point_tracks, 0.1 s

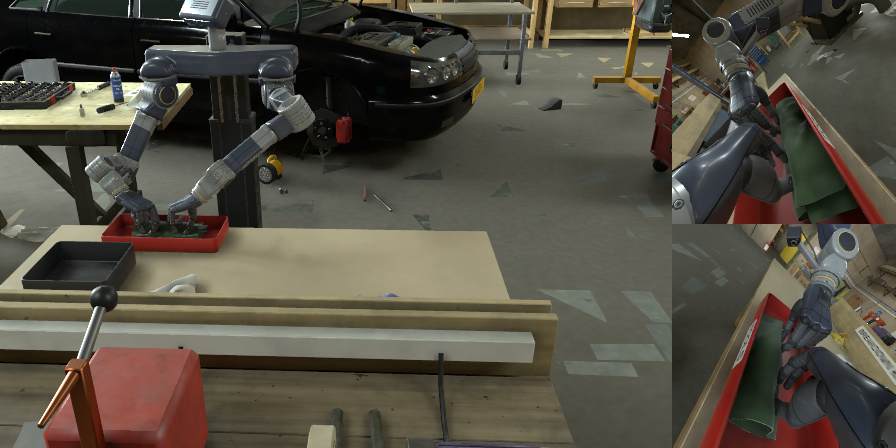R -593 20 2073, 12 95 30, 94 -1 -34, 20, tips 15 30 124, 24 64 125, 6 65 125, -9 41 66, -21 39 60. L -487 21 2068, -14 93 34, 99 14 1, 9, tips 15 -30 124, 15 -64 125, 6 -44 74, -10 -40 66, -22 -39 60. Base. Camera 1744, -1 -90 -43
0: (138.6, 192.8, 2.037)
1: (141.3, 229.5, 2.080)
2: (151.9, 229.4, 2.066)
3: (0.015, 0.030, 0.124)
4: (0.024, 0.064, 0.125)
5: (0.006, 0.065, 0.125)
6: (-0.009, 0.041, 0.066)
7: (-0.021, 0.039, 0.060)
10: (182.2, 193.4, 2.027)
11: (184.5, 230.2, 2.068)
12: (175.3, 228.9, 2.068)
13: (0.015, -0.030, 0.124)
14: (0.015, -0.064, 0.125)
15: (0.006, -0.044, 0.074)
16: (-0.010, -0.040, 0.066)
17: (-0.022, -0.039, 0.060)
base: (0.000, 0.000, 0.000)

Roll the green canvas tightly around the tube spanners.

0: (138.3, 192.9, 2.038)
1: (141.5, 229.3, 2.082)
2: (152.3, 229.2, 2.069)
3: (0.016, 0.029, 0.124)
10: (182.5, 193.5, 2.028)
11: (184.8, 230.1, 2.071)
12: (175.4, 228.7, 2.070)
13: (0.016, -0.029, 0.124)
16: (-0.010, -0.041, 0.066)
17: (-0.021, -0.039, 0.060)
